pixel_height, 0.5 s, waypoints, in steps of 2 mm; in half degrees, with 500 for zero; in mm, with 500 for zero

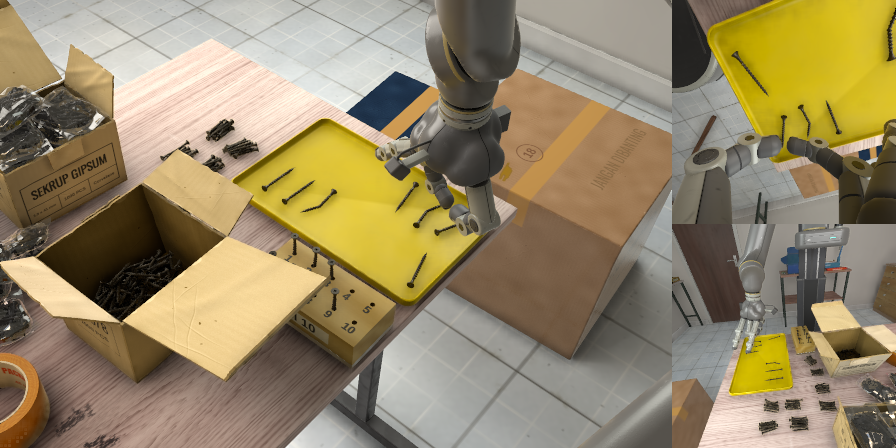R 178 694 704, 8 99 11, -48 -6 88, 6, tips 0 -15 158, 30 124 157, 0 14 160, -30 125 157. Camera 1487, 3 72 70, 100 -4 0

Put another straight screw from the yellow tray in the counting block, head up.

R442229378500499498499t500499500i500500500m500500500r500500499
